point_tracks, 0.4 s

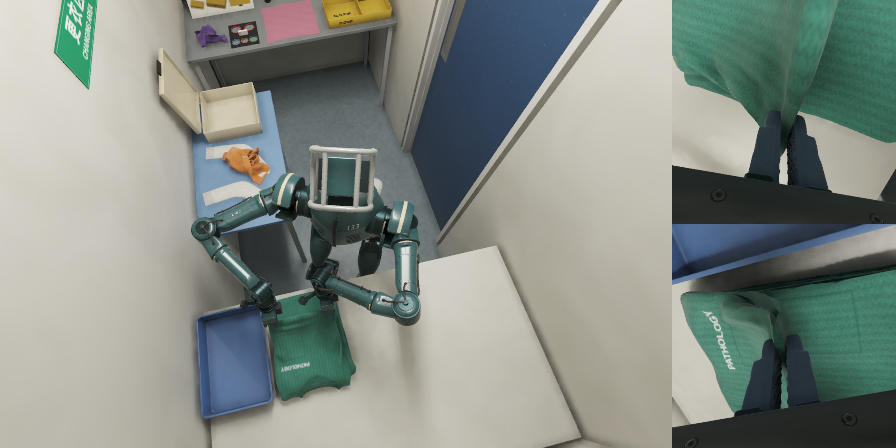R -233 381 1288, 10 72 69, -17 -67 72, 7. L -28 337 1299, 10 71 70, -17 -68 71, 8. Base. Camera 1505, -3 -40 -92
0: (266.6, 305.1, 1.205)
1: (274.4, 325.4, 1.278)
2: (274.1, 319.2, 1.298)
10: (323.9, 292.6, 1.215)
11: (327.3, 307.0, 1.309)
12: (328.4, 313.2, 1.289)
base: (0.000, 0.000, 0.000)

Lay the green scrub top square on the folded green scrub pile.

0: (267.0, 301.3, 1.230)
1: (274.6, 320.8, 1.305)
2: (274.4, 315.4, 1.323)
10: (323.3, 288.9, 1.241)
11: (326.7, 303.4, 1.334)
12: (327.6, 308.9, 1.317)
